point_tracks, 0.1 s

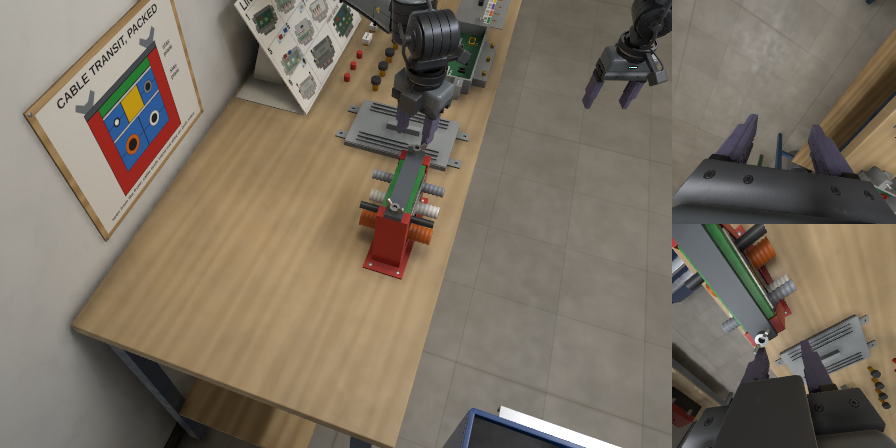R 149 -175 993, -1 58 81, -76 -53 37, 46. L 585 -267 1140, 0 58 82, -100 -1 0, 70. Base. Camera 894, 0 -58 -81
0: (423.4, 79.3, 0.895)
1: (428.6, 138.6, 0.981)
2: (400.1, 122.5, 1.005)
10: (631.0, 53.0, 1.042)
11: (584.6, 99.4, 1.140)
12: (626.1, 99.8, 1.140)
base: (0.000, 0.000, 0.000)

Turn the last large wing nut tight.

0: (421.0, 90.3, 0.879)
1: (427.0, 149.6, 0.964)
2: (397.8, 133.0, 0.989)
10: (631.6, 52.9, 1.041)
11: (585.1, 99.4, 1.140)
12: (626.6, 99.8, 1.139)
